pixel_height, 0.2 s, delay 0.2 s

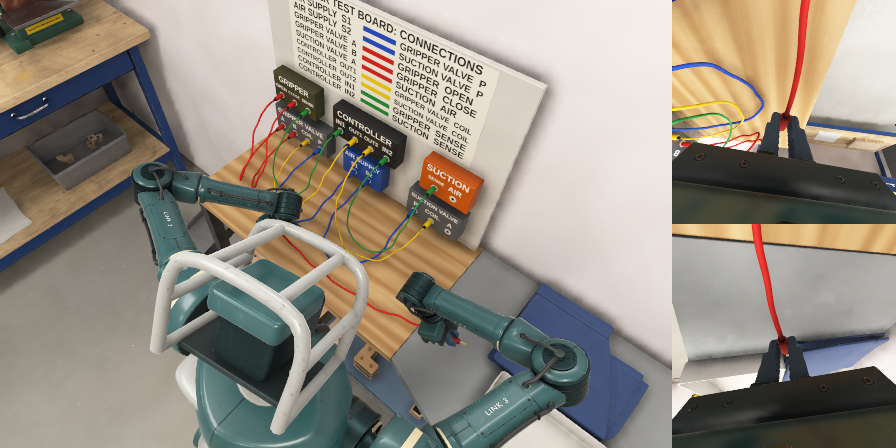R 261 1032 426, 48 87 -14, 41 -8 91, 12. L -185 1023 755, -30 86 40, -78 1 -62, 12. Base. Camera 1105, -1 81 59, 100 1 0

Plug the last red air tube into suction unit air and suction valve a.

R463311120515469495488 L294207150502536497488 B500500500
